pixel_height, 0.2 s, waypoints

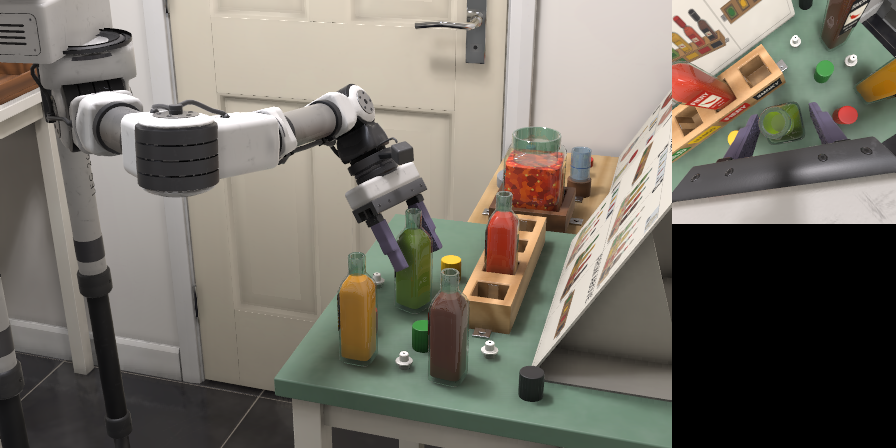R 96 624 1284, 42 82 -38, -68 1 -73, 68. Base. Camera 712, -1 41 91, 100 3 0

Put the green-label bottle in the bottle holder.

R415255084500499500446 B500500500
